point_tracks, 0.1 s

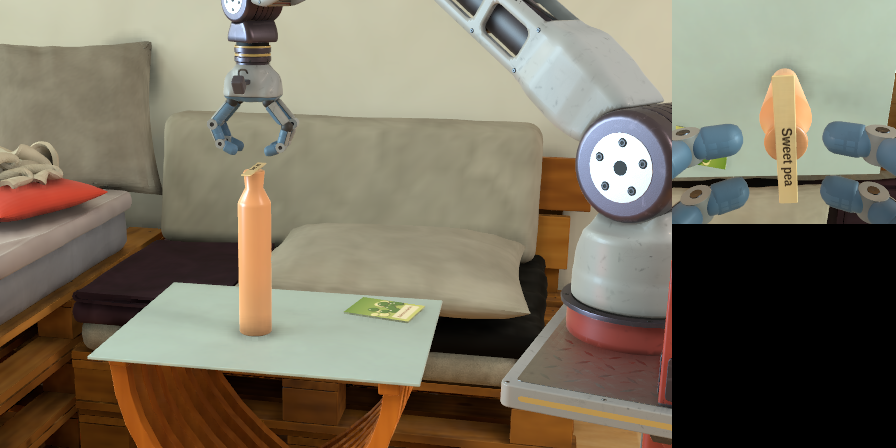R -136 -115 1643, -1 97 24, -98 -5 18, 44, tips 18 -30 131, 18 30 131, -18 30 131, -18 -30 131. Base. Camera 1159, 1 -97 -24
0: (252.1, 80.3, 1.614)
1: (271.7, 154.0, 1.637)
2: (234.1, 152.4, 1.648)
3: (0.018, -0.030, 0.131)
4: (0.018, 0.030, 0.131)
5: (-0.018, 0.030, 0.131)
6: (-0.018, -0.030, 0.131)
base: (0.000, 0.000, 0.000)

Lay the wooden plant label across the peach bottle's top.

0: (257.6, 57.2, 1.595)
1: (277.4, 132.2, 1.617)
2: (239.4, 130.8, 1.629)
5: (-0.018, 0.030, 0.130)
